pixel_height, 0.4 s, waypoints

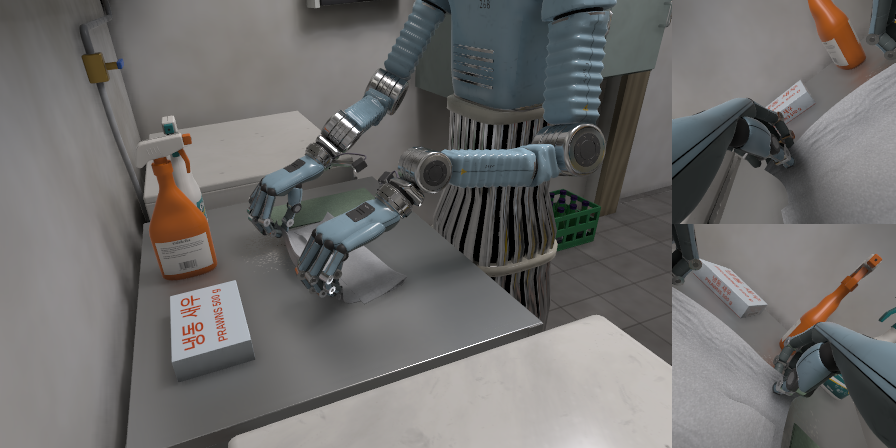R -155 439 810, -11 99 -6, -85 -12 -52, 0, tips 16 74 126, 24 89 127, 6 91 127, -11 90 123, -28 93 106. L -48 440 615, -11 99 -6, 90 12 43, 0, tips 16 -78 127, 26 -92 127, 8 -95 127, -11 -90 123, -28 -93 106. Camera 479, -4 47 88, 100 8 0

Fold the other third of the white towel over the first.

R287215062487500526500t502513494i497492497m500495499r500501500l500500500 L339264063486500525500t503478491i497511497m498509498r500500500l500500500
